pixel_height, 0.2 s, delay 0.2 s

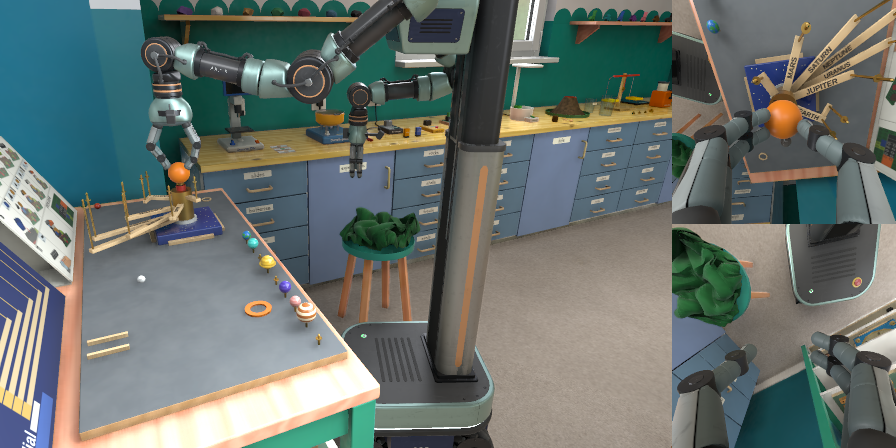R 70 431 1473, 0 100 3, -10 3 -99, 60, tips 0 -39 146, 12 38 146, -12 38 146. L -363 294 1050, 0 100 0, -96 0 -27, 29, tips 0 23 145, 12 -23 146, -12 -23 146. Base. Camera 477, 0 39 92, 100 -1 0

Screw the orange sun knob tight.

R356168046500500500501t500500500i500501500m500501500 L176162181501503500509t500505500i500495500m500495500 B500500500
